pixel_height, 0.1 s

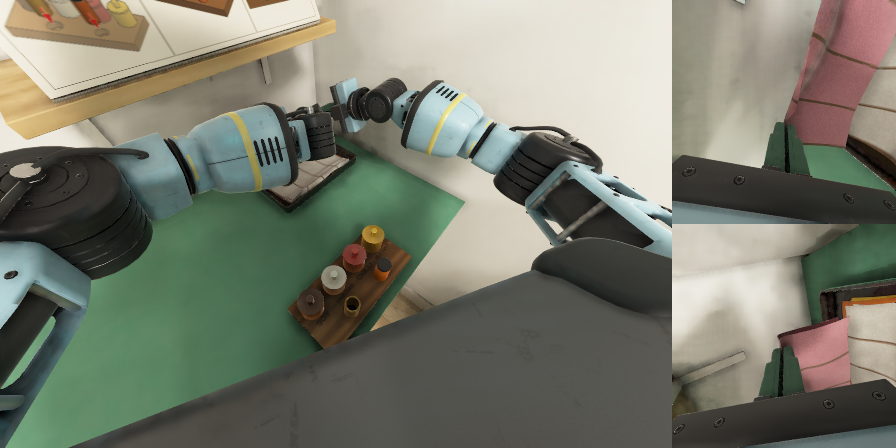R -34 324 620, -68 42 60, 31 91 -29, 2. L -178 318 473, -67 44 60, 32 90 -29, 2. Base. Head -19 54. Camera 484, 0 81 58, 100 0 0

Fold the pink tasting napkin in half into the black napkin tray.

R317110148500498499501 L257140153500499499501 B500500500
